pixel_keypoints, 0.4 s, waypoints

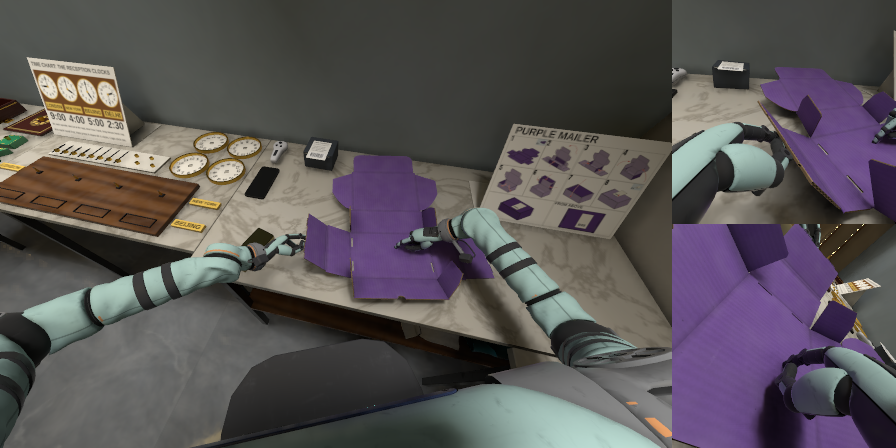R 243 79 704, -6 57 82, -95 -30 13, 0, tips 27 65 79, 24 92 102, 5 34 54. L -86 85 601, 77 47 44, -9 76 -65, 0, tips 27 -66 79, 24 -92 102, 4 -34 54. Base. Head -10 49. Camera 614, 1 -60 -80

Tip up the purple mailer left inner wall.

R588507517579540513573538514t501500501i498487504m500500500 L429494409470536427471525429t500501501i501499499m500500500 B500500500
